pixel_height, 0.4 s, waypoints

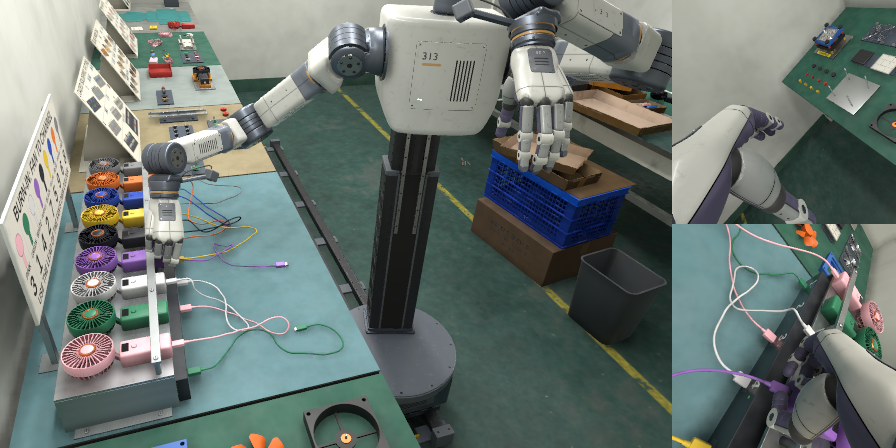R -339 695 918, -22 97 7, 33 14 -93, 9, tips 18 30 107, 18 64 108, 6 43 74, -10 41 65, -21 40 59. L 277 293 691, 0 100 0, -4 0 100, 96, tips 15 12 123, 21 -106 124, 4 -106 125, -13 -107 122, -28 -104 102. Base. Camera 791, 3 54 84, 100 -5 0

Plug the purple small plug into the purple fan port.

R173259083470498544499t500500500i500500500m500500500r500499501l500499501 L513145497 B500500500
